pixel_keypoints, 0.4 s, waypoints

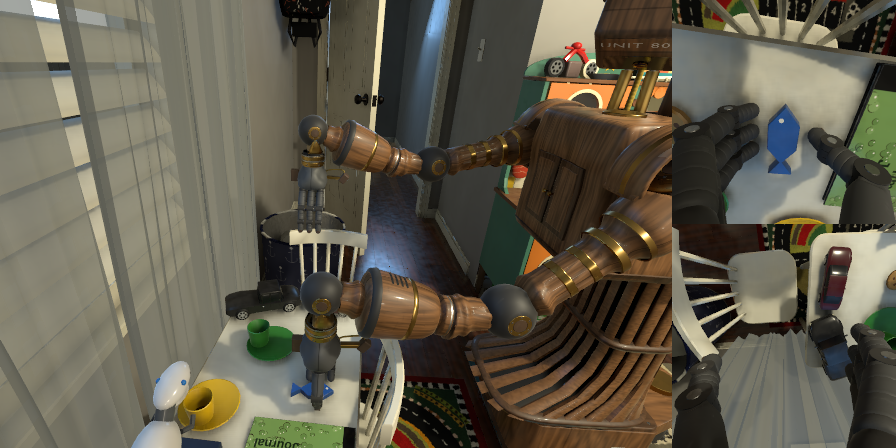R -66 -23 983, -4 91 42, -4 42 -91, 126, tips 0 -75 145, 23 74 147, 0 74 147, -23 74 147. L -34 332 714, -4 90 43, -4 42 -90, 49, tips 0 34 144, 23 -33 146, 0 -33 146, -23 -33 146. Camera 1104, 4 -91 -42

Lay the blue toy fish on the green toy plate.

R476424500 L484676501482758517484730487t500488501i500513500m500513500r500513500
